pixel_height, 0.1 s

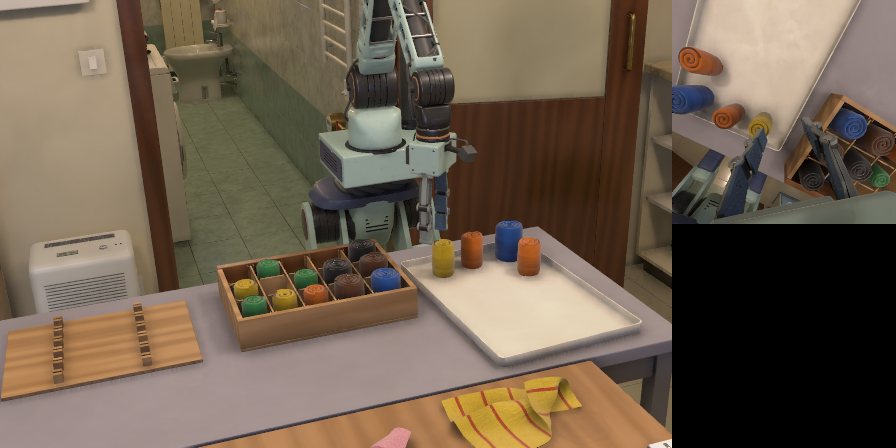R 158 668 1553, 0 100 0, -48 0 -88, 63. Base. Camera 801, -2 39 92, 100 5 0

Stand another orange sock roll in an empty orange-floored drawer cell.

R458223133500500500500 B500500500
